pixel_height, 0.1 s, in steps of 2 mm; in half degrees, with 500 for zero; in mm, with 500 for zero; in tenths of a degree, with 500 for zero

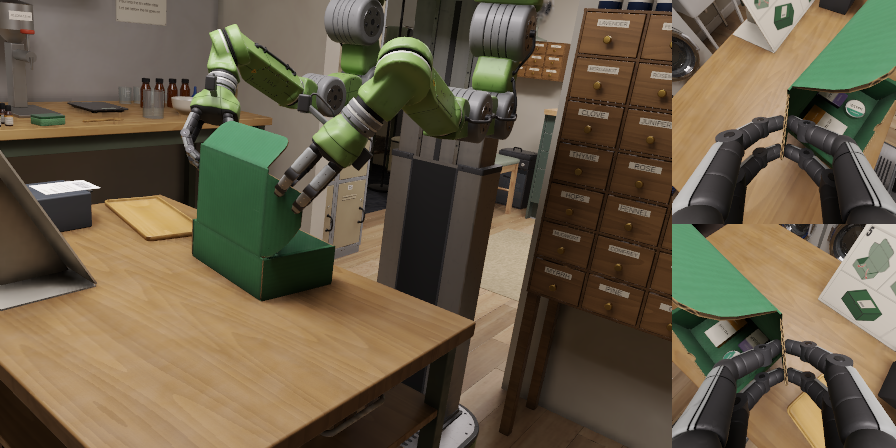R -225 240 1095, -6 81 -58, -100 -6 2, 0, tips 18 -7 145, 18 6 144, -18 7 144, -18 -6 144. L -47 238 885, -59 81 4, 18 8 98, 0, tips 18 8 145, 18 -5 144, -18 -7 144, -18 6 144. Base. Camera 1277, 3 30 96, 100 -9 0

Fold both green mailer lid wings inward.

R197161519496517486500t500515492i500479488m500477487r500521488 L283196519512481501500t500485492i500520488m500523487r500479489 B500500500
